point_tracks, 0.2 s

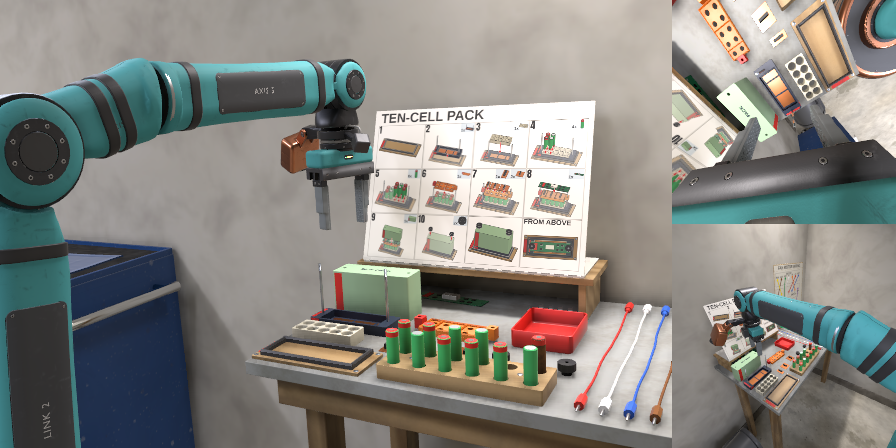R 14 -9 1182, 7 98 18, -79 16 -60, 70. Base. Camera 412, -7 -98 -19
0: (338.2, 147.6, 1.161)
1: (362.9, 213.6, 1.209)
2: (322.0, 222.0, 1.156)
base: (0.000, 0.000, 0.000)

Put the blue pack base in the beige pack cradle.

0: (340.8, 178.5, 1.180)
1: (360.6, 241.8, 1.235)
2: (328.1, 252.4, 1.168)
